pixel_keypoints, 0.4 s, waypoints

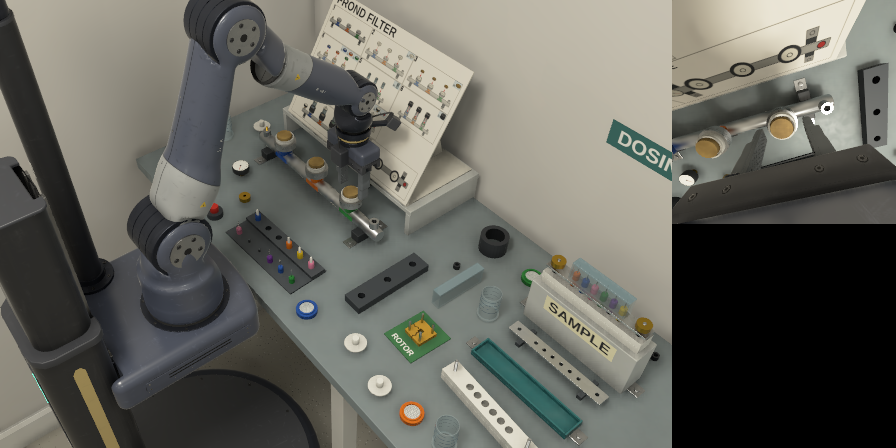R 35 -80 1479, 1 72 70, 62 55 -57, 54. Base. Camera 1892, -1 -71 -70

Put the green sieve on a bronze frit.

R580413451562470453590498455 B500500500
